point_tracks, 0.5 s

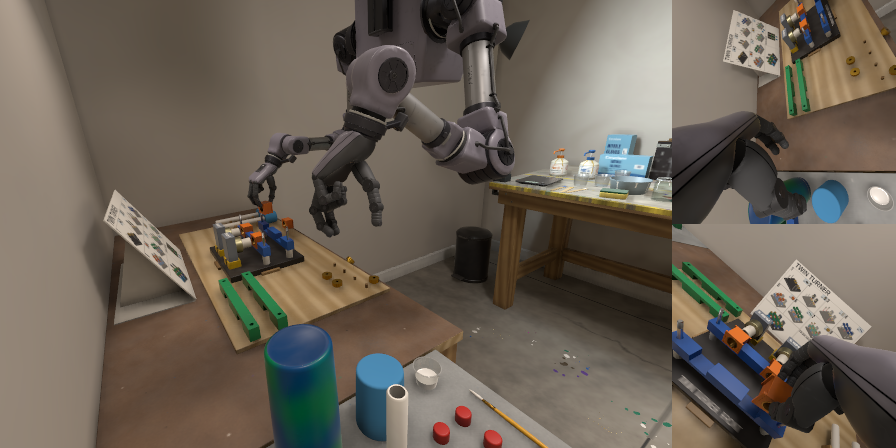R -256 -78 1163, 5 95 32, -77 24 -58, 26, tips 15 26 124, 22 67 125, 5 67 125, -12 43 57, -28 40 52. L 27 -1 520, 21 98 -3, 85 -20 -49, 65, tips 15 -7 125, 24 -86 125, 5 -87 125, -11 -40 66, -27 -37 60. Base. Camera 466, -5 -95 -32
0: (259.6, 168.0, 1.125)
1: (269.5, 200.0, 1.177)
2: (258.0, 202.6, 1.150)
3: (0.015, 0.026, 0.124)
4: (0.022, 0.067, 0.125)
5: (0.005, 0.067, 0.125)
6: (-0.012, 0.043, 0.057)
7: (-0.028, 0.040, 0.052)
10: (336.0, 149.8, 0.523)
11: (375.9, 216.7, 0.499)
12: (329.8, 227.2, 0.541)
13: (0.015, -0.007, 0.125)
14: (0.024, -0.086, 0.125)
15: (0.005, -0.087, 0.125)
16: (-0.011, -0.040, 0.066)
17: (-0.027, -0.037, 0.060)
base: (0.000, 0.000, 0.000)

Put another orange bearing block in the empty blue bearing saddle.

0: (261.0, 177.5, 1.126)
1: (269.3, 209.6, 1.172)
2: (261.0, 211.3, 1.157)
3: (0.019, 0.056, 0.113)
4: (0.021, 0.053, 0.121)
5: (0.005, 0.053, 0.119)
7: (-0.028, 0.040, 0.051)
10: (335.8, 150.0, 0.523)
11: (375.6, 216.9, 0.499)
12: (329.5, 227.4, 0.541)
13: (0.015, -0.007, 0.124)
14: (0.024, -0.086, 0.126)
15: (0.005, -0.088, 0.125)
16: (-0.011, -0.040, 0.065)
